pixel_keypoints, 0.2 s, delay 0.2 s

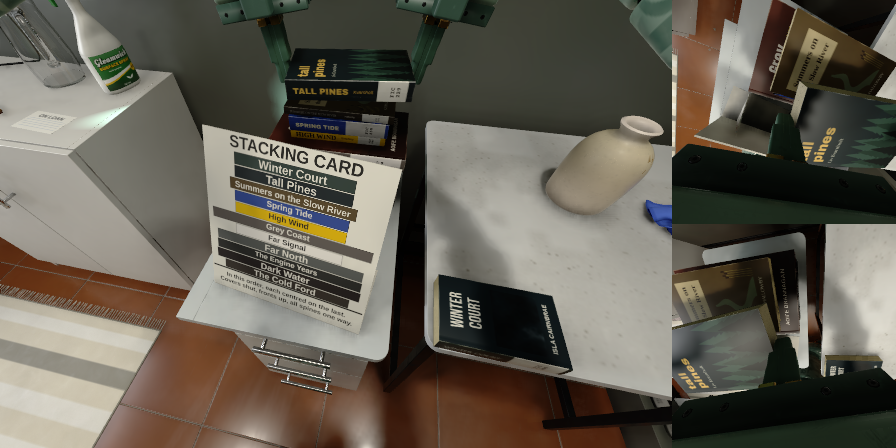R 116 -219 399, -15 59 79, 99 16 7, 0. L -75 -226 409, 16 62 77, 99 -6 -16, 0. Base. Head 9 52. Camera 1186, 0 -62 -78

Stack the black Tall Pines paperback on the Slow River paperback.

R615122494567271494580275495 L422123491460269490448273492 B505509494
